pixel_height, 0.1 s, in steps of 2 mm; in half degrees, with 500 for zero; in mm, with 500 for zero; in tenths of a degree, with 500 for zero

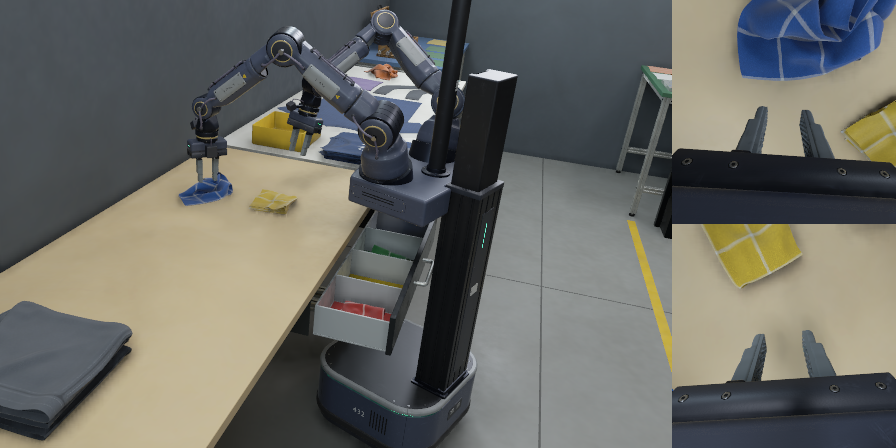R -71 691 2056, -19 97 -13, -80 -8 60, 39. L -337 738 1867, 1 100 -1, 87 0 49, 35. Base. Camera 1633, 3 42 91, 100 -8 0

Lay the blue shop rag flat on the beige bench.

R297149471 L200180439500492501500 B500500500
